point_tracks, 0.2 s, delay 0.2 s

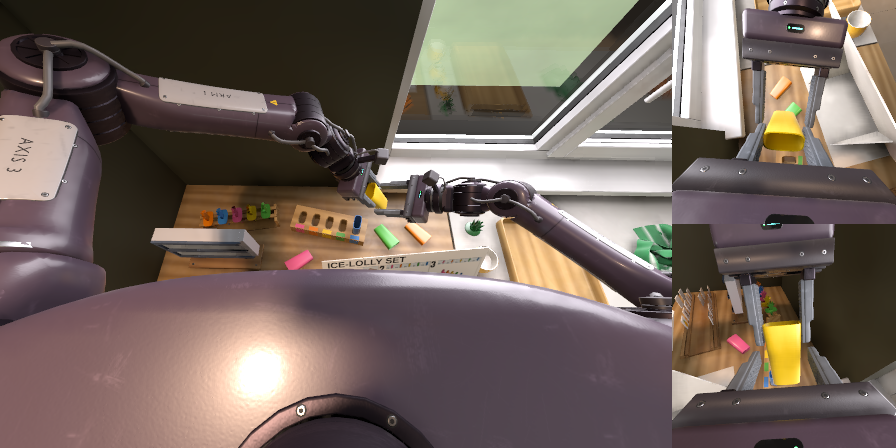R 124 -67 654, -81 -6 59, 25 -94 25, 65. L 96 -79 639, 53 36 77, -25 93 -26, 49. Base. Head 0 66. Camera 849, 0 -40 -92
0: (427.6, 197.9, 0.583)
1: (378.2, 212.6, 0.643)
2: (384.6, 183.8, 0.664)
10: (349.1, 168.5, 0.547)
11: (368.7, 204.9, 0.630)
12: (374.3, 181.0, 0.648)
base: (0.000, 0.000, 0.000)
head: (0.001, 1.153)

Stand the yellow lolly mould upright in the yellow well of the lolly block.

0: (451.2, 198.1, 0.547)
1: (396.8, 211.7, 0.613)
2: (406.2, 183.9, 0.640)
10: (343.8, 171.2, 0.579)
11: (358.5, 202.6, 0.674)
12: (362.8, 183.0, 0.688)
